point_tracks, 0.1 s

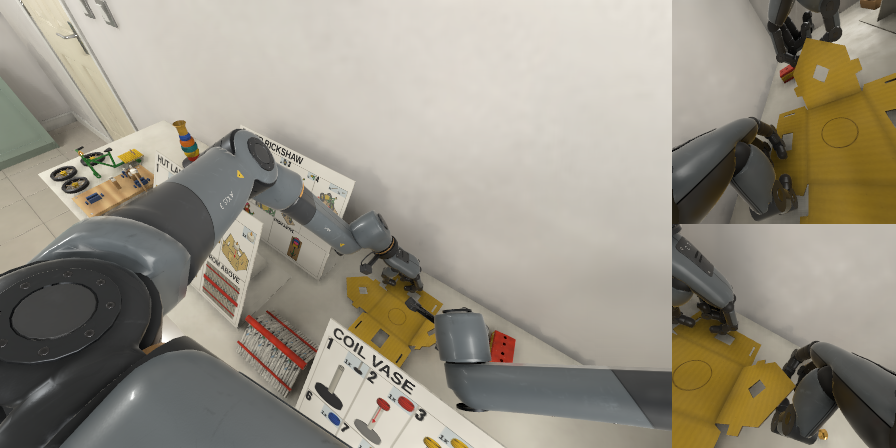R 250 255 632, -8 70 71, 79 -39 47, 9, tips 18 29 107, 25 64 109, 6 44 75, -13 40 67. L 177 172 790, -2 68 73, -98 -16 12, 10, tips 18 -27 108, 26 -64 109, 6 -44 75, -13 -40 67. Base. Head 29 49. Camera 707, 0 -66 -75
0: (469.7, 311.9, 0.547)
1: (443.6, 341.8, 0.625)
2: (451.4, 334.4, 0.639)
3: (0.018, 0.029, 0.107)
4: (0.025, 0.064, 0.109)
5: (0.006, 0.044, 0.075)
6: (-0.013, 0.040, 0.067)
10: (407.7, 259.4, 0.702)
11: (393.4, 284.0, 0.792)
12: (404.4, 286.0, 0.788)
13: (0.018, -0.027, 0.108)
14: (0.026, -0.064, 0.109)
15: (0.006, -0.044, 0.075)
16: (-0.013, -0.040, 0.067)
base: (0.000, 0.000, 0.000)
head: (0.499, 0.850)

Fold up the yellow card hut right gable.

0: (467.4, 305.6, 0.546)
1: (436.6, 333.8, 0.627)
2: (444.1, 326.6, 0.641)
3: (0.018, 0.029, 0.108)
4: (0.025, 0.065, 0.109)
10: (406.9, 261.5, 0.706)
11: (391.7, 285.5, 0.796)
12: (404.0, 287.8, 0.792)
13: (0.019, -0.026, 0.109)
14: (0.025, -0.069, 0.112)
head: (0.497, 0.850)
